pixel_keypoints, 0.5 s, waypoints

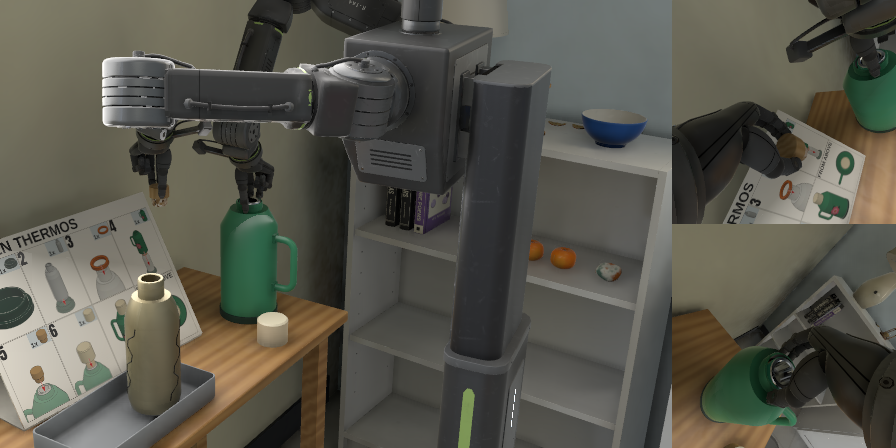R -173 -44 1783, -3 94 35, 26 -33 91, 46, tips 8 8 104, 21 67 105, 5 67 105, -8 36 47, -18 35 43. L -319 -65 1616, -4 94 34, 37 33 -87, 29, tips 13 -17 104, 19 -60 106, 6 -59 106, -8 -36 47, -18 -35 43. Base. Camera 828, 4 -94 -35

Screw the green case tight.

R413378500408475494418455504t502491499i500511500m500511500r500500502l500500502 L321348501325449505322441497t501484496i500508498m500508497r500500500l500500500 B500500500
